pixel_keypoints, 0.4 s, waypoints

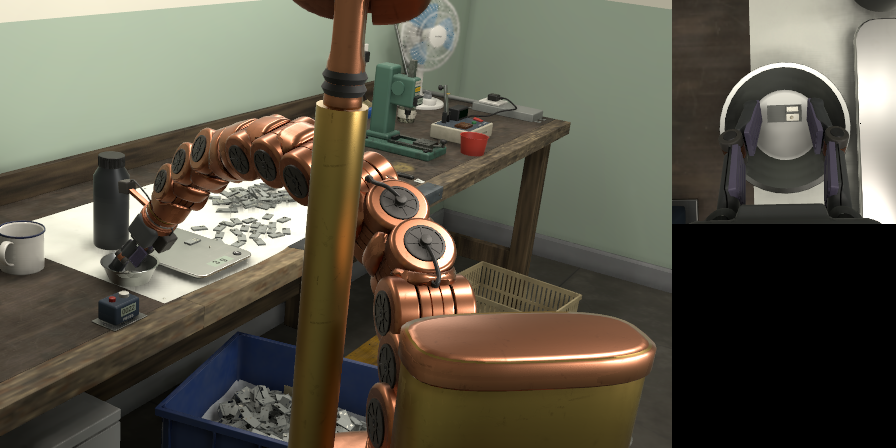R -397 73 1760, -56 62 55, 52 -25 82, 42. Camera 1488, 9 -94 -34

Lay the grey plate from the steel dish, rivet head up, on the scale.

R320504502280570502303556502
